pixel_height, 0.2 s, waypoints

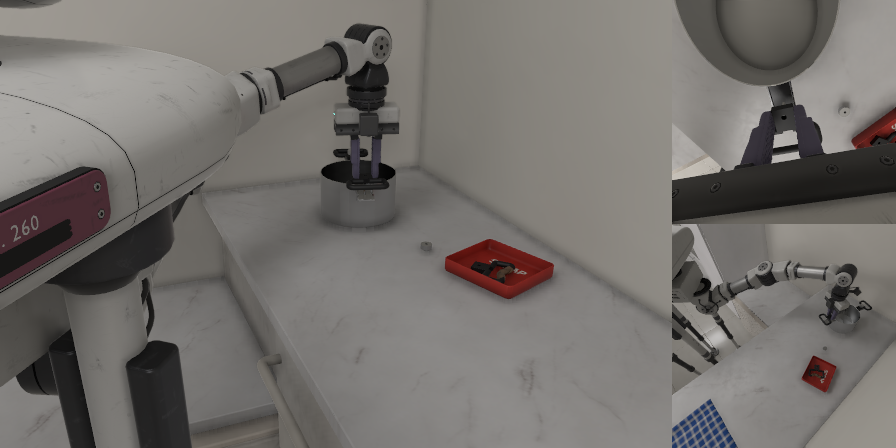R 55 391 1148, 1 100 0, 100 -1 8, 23. Base. Camera 518, 0 40 92, 100 0 0

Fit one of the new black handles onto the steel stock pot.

R364172122500500500491 B500500500
